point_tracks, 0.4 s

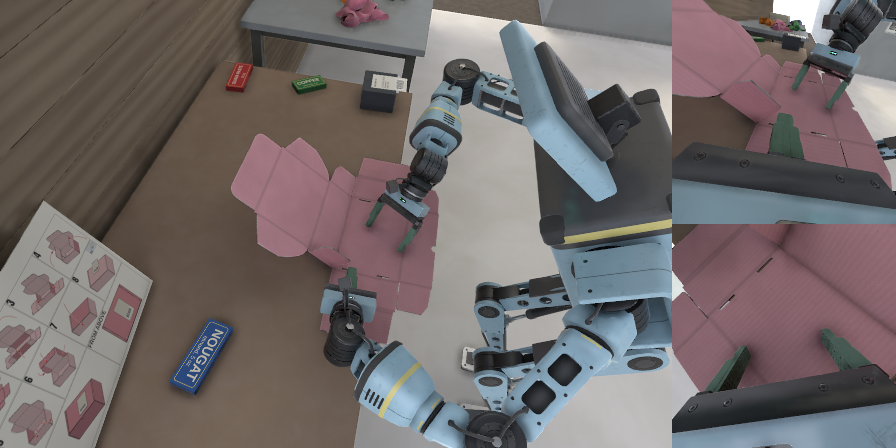R 128 28 1246, -47 82 34, -69 -58 43, 100. L 36 113 1101, 10 -55 83, 98 19 1, 0. Base. Camera 1762, 6 -64 -77
0: (409.0, 194.8, 1.205)
1: (402.3, 247.6, 1.220)
2: (367.9, 220.3, 1.272)
10: (346.6, 309.4, 1.002)
11: (355.0, 273.6, 1.102)
12: (346.4, 271.9, 1.101)
base: (0.000, 0.000, 0.000)

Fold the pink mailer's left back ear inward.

0: (406.9, 198.1, 1.213)
1: (401.2, 250.6, 1.229)
2: (367.1, 223.8, 1.282)
10: (349.8, 318.5, 0.991)
11: (358.4, 280.2, 1.088)
12: (349.6, 278.6, 1.088)
